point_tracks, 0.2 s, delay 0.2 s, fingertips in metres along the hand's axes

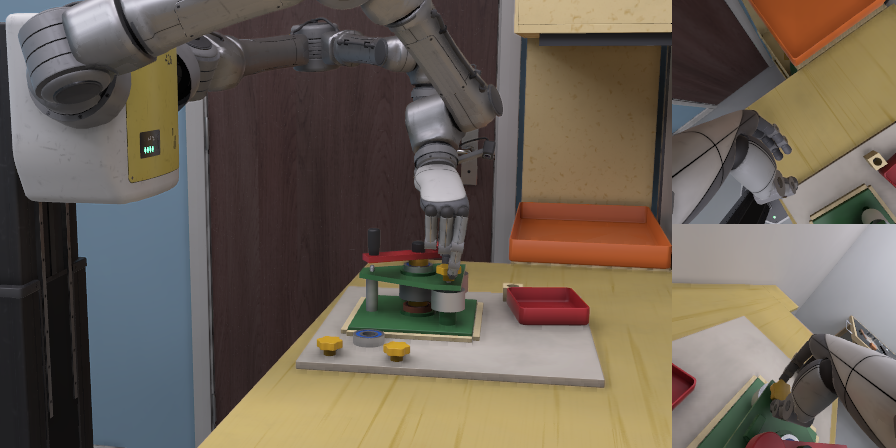R 167 61 1354, 0 99 16, 0 16 -99, 16, tips 15 27 134, 17 70 136, 7 49 67, -11 47 60. L 178 -80 1694, -13 82 -56, -13 -58 -81, 34, tips 15 -26 134, 26 -76 136, 7 -75 135, -11 -43 72. Base. Camera 411, 0 -98 -18
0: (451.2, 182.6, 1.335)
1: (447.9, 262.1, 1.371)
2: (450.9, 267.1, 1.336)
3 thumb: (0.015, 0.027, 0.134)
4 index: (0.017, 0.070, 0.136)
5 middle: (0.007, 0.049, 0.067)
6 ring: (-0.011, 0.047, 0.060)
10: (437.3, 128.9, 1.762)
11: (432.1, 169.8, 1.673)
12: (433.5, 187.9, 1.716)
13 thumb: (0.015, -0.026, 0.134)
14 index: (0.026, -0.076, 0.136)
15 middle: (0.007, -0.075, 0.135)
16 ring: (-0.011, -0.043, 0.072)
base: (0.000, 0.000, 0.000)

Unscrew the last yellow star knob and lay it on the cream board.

0: (450.4, 182.6, 1.336)
1: (443.8, 263.7, 1.361)
2: (456.6, 265.1, 1.350)
3 thumb: (0.015, 0.038, 0.132)
4 index: (0.018, 0.058, 0.132)
5 middle: (0.007, 0.048, 0.068)
6 ring: (-0.011, 0.046, 0.060)
10: (437.4, 128.7, 1.761)
11: (432.2, 169.6, 1.672)
12: (433.5, 187.8, 1.716)
14 index: (0.026, -0.075, 0.136)
15 middle: (0.007, -0.076, 0.135)
16 ring: (-0.012, -0.043, 0.071)
